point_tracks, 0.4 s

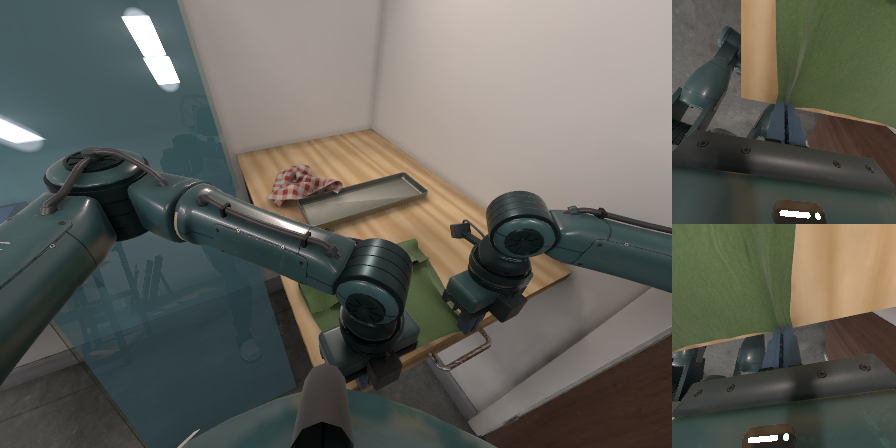R 216 164 432, 3 79 61, 91 -27 31, 2. L 42 216 373, 3 79 62, 91 -27 30, 2. Base. Head -2 42. Camera 1249, 0 -74 -67
0: (491.4, 274.1, 0.358)
1: (461.5, 325.6, 0.428)
2: (471.6, 320.3, 0.435)
10: (368.8, 329.9, 0.299)
11: (371.1, 371.9, 0.376)
12: (357.3, 378.8, 0.369)
base: (0.000, 0.000, 0.000)
head: (-0.035, 0.731)

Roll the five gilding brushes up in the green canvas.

0: (495.0, 273.4, 0.352)
1: (472.0, 334.4, 0.410)
2: (483.8, 327.9, 0.417)
10: (370.8, 330.2, 0.294)
11: (379.7, 383.7, 0.359)
12: (363.7, 392.1, 0.352)
